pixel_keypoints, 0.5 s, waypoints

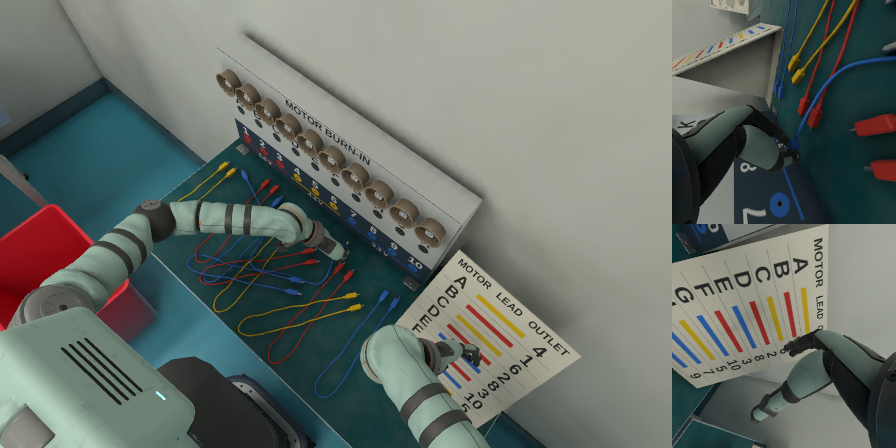R 205 270 758, 33 78 54, 78 -54 31, 81, tips 13 -10 103, 18 89 104, 3 90 105. L 17 64 1118, 34 -1 94, -75 -60 27, 2, tips 14 -29 104, 14 -48 105, 5 -38 53. Base. Camera 1075, 4 -45 -89

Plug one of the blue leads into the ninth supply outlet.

R602663500t500500500i500500500 L486546531500539527504543529t501479491i504521489m500500500 B500500500
